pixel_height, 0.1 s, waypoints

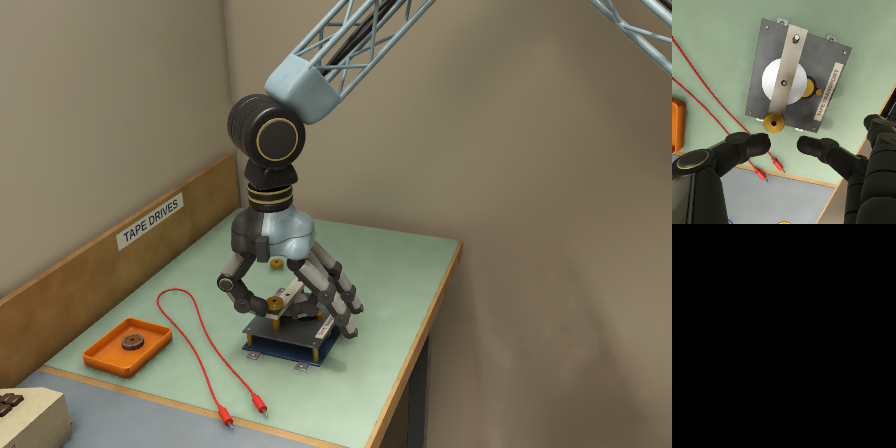R -93 529 800, 0 100 0, 99 0 -15, 31, tips 0 -28 158, 30 108 169, 0 26 161, -30 107 169. Camera 610, -1 43 90, 100 2 0

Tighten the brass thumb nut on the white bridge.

R281305080500499500501t500500500i500515489m500501500r500516489
